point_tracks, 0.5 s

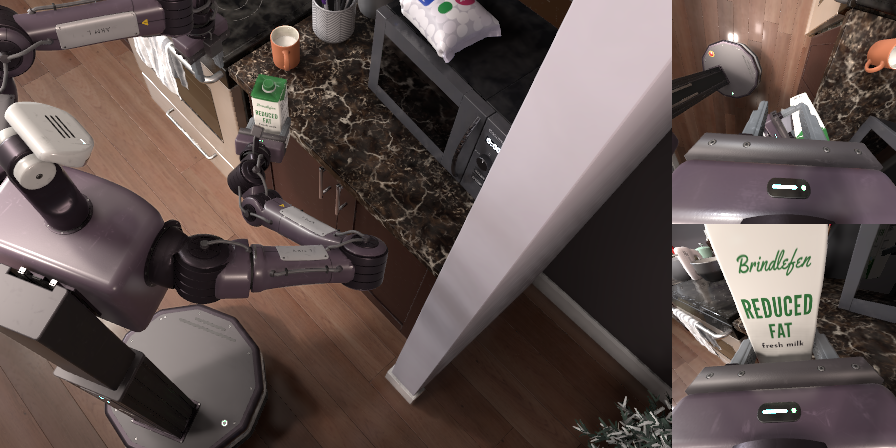R -156 -254 1452, 21 -74 64, 98 21 -7, 67. L -278 -341 1305, -3 44 90, 67 -66 35, 45. Camera 2241, 3 -44 -90
0: (257.0, 151.3, 1.375)
1: (254.1, 115.5, 1.456)
2: (288.5, 122.4, 1.449)
10: (198.4, 27.2, 1.197)
11: (219.1, 59.1, 1.316)
12: (197.1, 76.0, 1.293)

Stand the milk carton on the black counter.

0: (305.5, 153.9, 1.374)
1: (305.3, 117.6, 1.455)
2: (338.4, 127.0, 1.445)
10: (197.9, 27.0, 1.197)
11: (218.6, 58.9, 1.316)
12: (196.7, 75.9, 1.294)
